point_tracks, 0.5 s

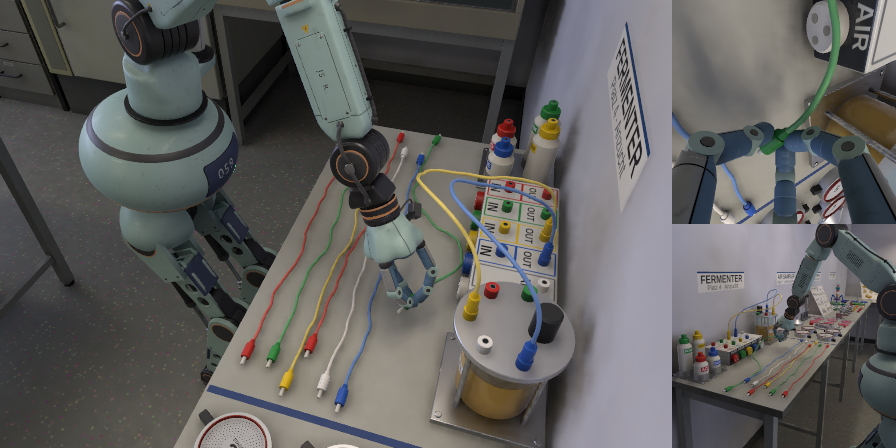R 127 120 878, 36 87 33, 40 17 -90, 6, tips 0 -18 146, 6 5 142, -6 5 143. Base. Camera 756, -1 -72 -69
0: (388.6, 233.1, 0.838)
1: (408.6, 294.3, 0.890)
2: (417.3, 299.1, 0.866)
3: (0.000, -0.018, 0.146)
4: (0.006, 0.005, 0.142)
5: (-0.006, 0.005, 0.143)
base: (0.000, 0.000, 0.000)

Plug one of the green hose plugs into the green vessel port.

0: (396.2, 224.1, 0.822)
1: (435.5, 279.5, 0.866)
2: (440.0, 285.0, 0.843)
3: (0.000, 0.003, 0.135)
4: (-0.010, -0.007, 0.129)
5: (0.012, -0.010, 0.128)
